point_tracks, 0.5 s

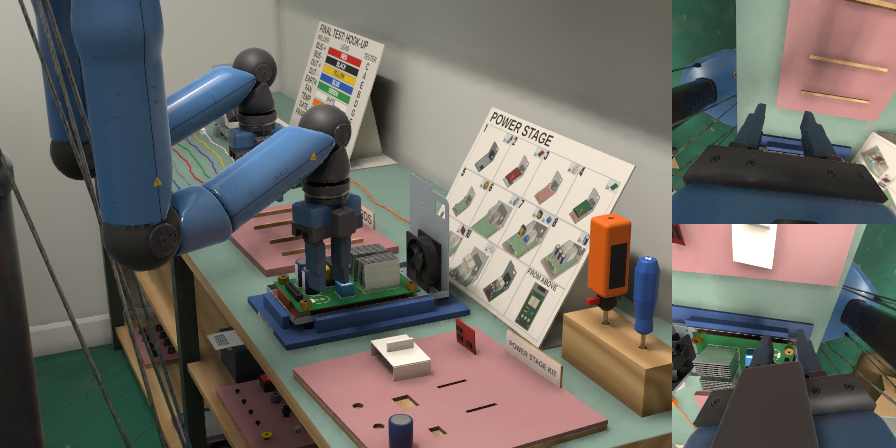R -10 79 1568, 3 94 34, -76 24 -61, 34. L -131 -49 1870, 3 94 33, 93 -14 33, 50. Base. Camera 704, -3 -94 -33
0: (325.7, 199.6, 1.528)
1: (342.0, 271.9, 1.585)
2: (313.8, 281.8, 1.552)
10: (256.8, 128.5, 1.830)
11: (279.3, 192.2, 1.881)
12: (241.2, 197.6, 1.858)
base: (0.000, 0.000, 0.000)

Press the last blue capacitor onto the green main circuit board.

0: (352.0, 230.5, 1.402)
1: (360.8, 304.4, 1.471)
2: (347.4, 323.2, 1.414)
10: (256.9, 128.6, 1.831)
11: (279.3, 192.3, 1.882)
12: (241.3, 197.6, 1.859)
